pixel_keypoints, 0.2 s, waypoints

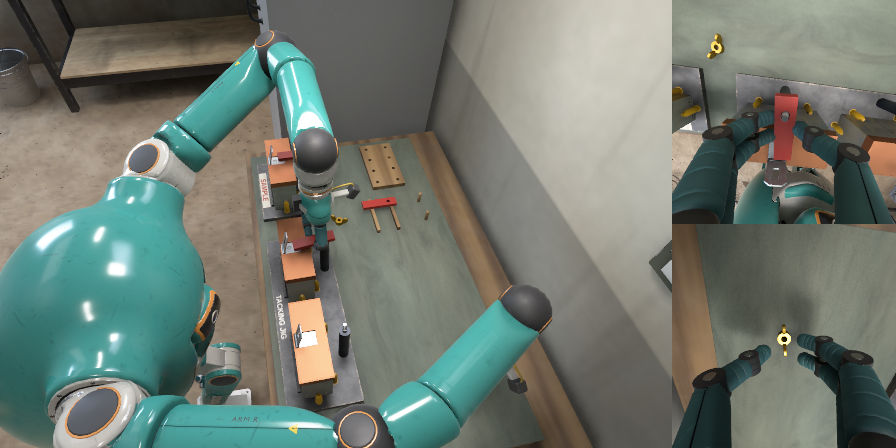R 253 267 804, -6 62 78, -94 22 -25, 28, tips 0 -23 145, 12 22 146, -12 23 146. L -40 27 877, -3 61 79, 27 77 -58, 16, tips 0 17 144, 12 -16 146, -12 -16 146. Base. Camera 854, 1 -61 -79

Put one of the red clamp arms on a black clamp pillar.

R658674500645707499626718501t500500500i500500500m500500500 L479461501481525506478513496t500481491i500515494m500516494 B500500500
